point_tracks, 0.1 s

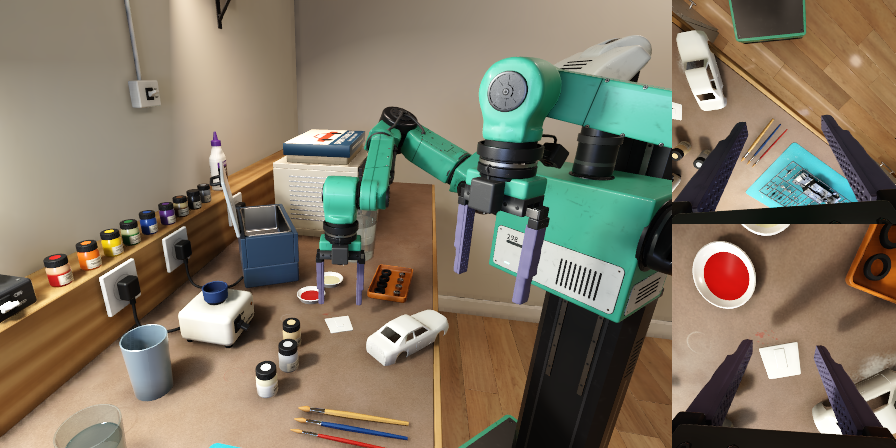R 9 156 822, 0 93 36, 100 2 -4, 67. L 198 69 503, 0 93 36, 53 30 -79, 80. Camera 483, 0 -93 -36
0: (339.7, 245.0, 0.779)
1: (318.6, 296.5, 0.824)
2: (359.9, 297.6, 0.820)
10: (502.4, 186.5, 0.460)
11: (523.6, 293.7, 0.464)
12: (457.8, 261.7, 0.543)

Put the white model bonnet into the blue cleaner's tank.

0: (339.5, 246.7, 0.776)
1: (318.4, 300.2, 0.813)
2: (359.7, 298.1, 0.822)
10: (502.4, 186.5, 0.461)
11: (523.5, 293.7, 0.464)
12: (457.7, 261.7, 0.543)
